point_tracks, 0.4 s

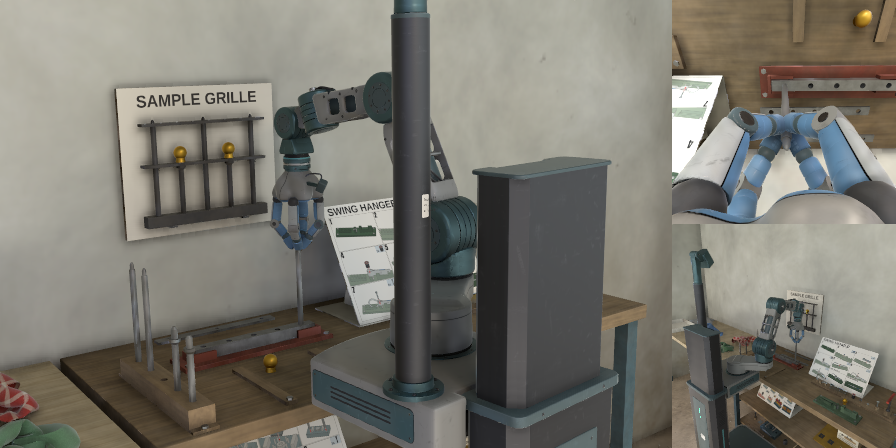R -80 39 1805, 2 98 19, -98 -1 18, 5, tips 0 -8 156, 11 0 157, 0 16 157, -12 0 157. Base. Camera 600, -2 -98 -19
0: (296.6, 186.6, 1.782)
1: (303.9, 240.8, 1.803)
2: (292.8, 240.6, 1.807)
3: (0.000, -0.008, 0.156)
4: (0.011, 0.000, 0.157)
5: (0.000, 0.016, 0.157)
6: (-0.012, 0.000, 0.157)
base: (0.000, 0.000, 0.000)

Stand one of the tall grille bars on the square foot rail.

0: (296.8, 187.3, 1.782)
1: (305.3, 241.5, 1.802)
2: (292.0, 241.3, 1.808)
3: (0.000, -0.011, 0.156)
4: (0.014, 0.000, 0.157)
5: (0.000, 0.020, 0.157)
6: (-0.016, 0.000, 0.157)
